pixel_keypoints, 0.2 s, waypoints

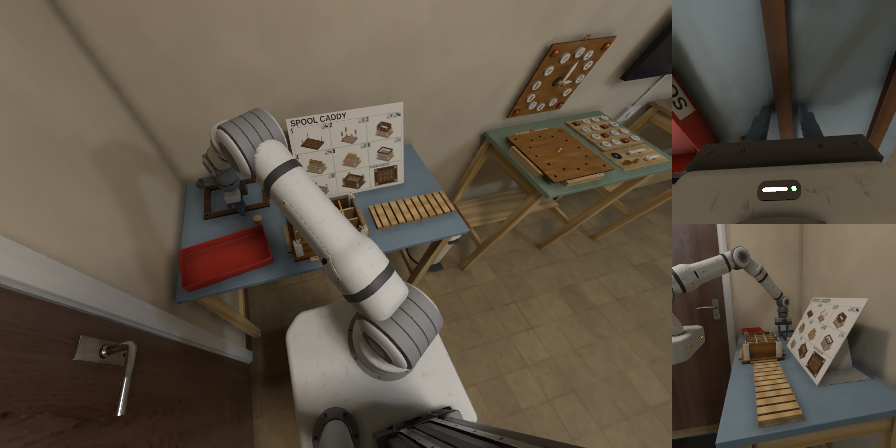R -352 -60 918, 0 57 82, -26 -79 55, 40. Base. Camera 738, 0 -56 -83

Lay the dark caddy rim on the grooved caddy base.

R395442500406478512406472488
